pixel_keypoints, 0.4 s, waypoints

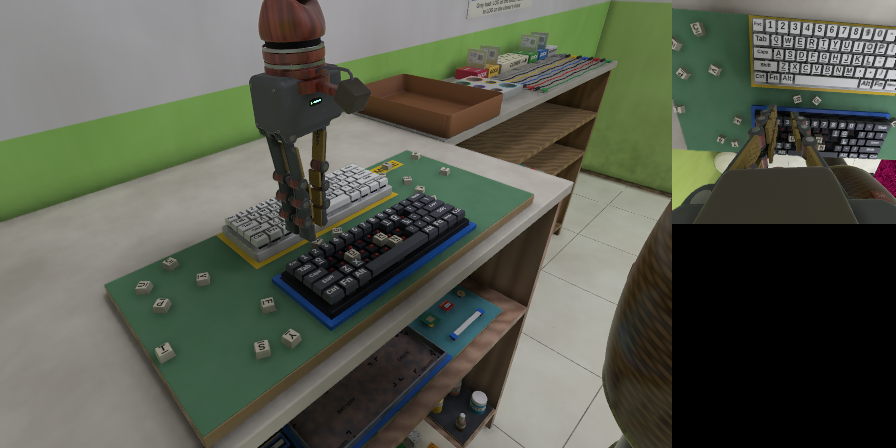R -34 -10 518, 4 84 54, 66 -43 61, 22. Camera 364, -3 -84 -54

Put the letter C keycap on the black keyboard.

R319363503332508500358486507
